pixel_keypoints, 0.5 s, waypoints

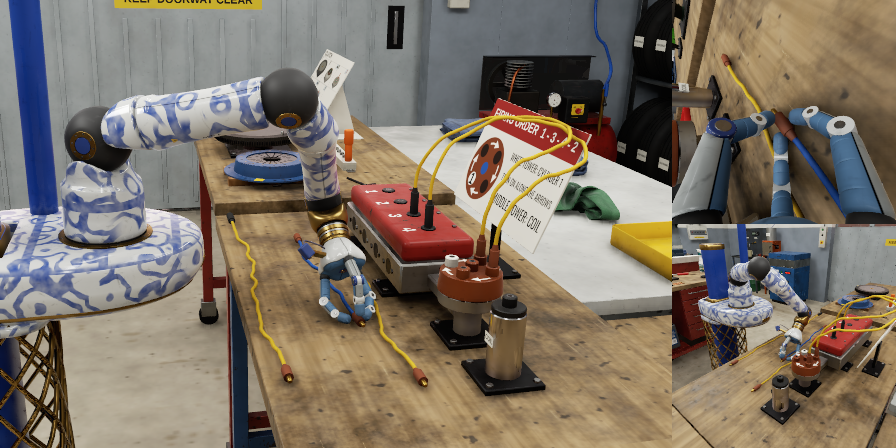R 36 163 1433, 25 84 -48, -24 53 81, 22, tips 0 -20 146, 18 5 145, -17 5 145. Base. Camera 1437, 2 -95 -31

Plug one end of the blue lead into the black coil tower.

R503545499521627505518634492t500512496i484497493m516496493 B500500500
